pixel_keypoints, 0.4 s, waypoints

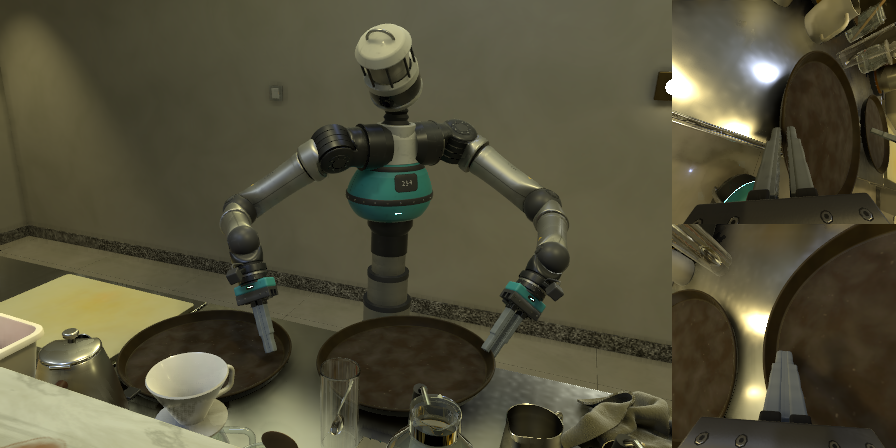R -137 253 1131, 27 95 -17, -88 32 34, 0. L 314 252 1108, -59 79 -14, -75 -61 -24, 8. Camera 629, 1 -95 -31

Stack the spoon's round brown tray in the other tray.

R433606501452689501444692501 L700627502665695503672703501
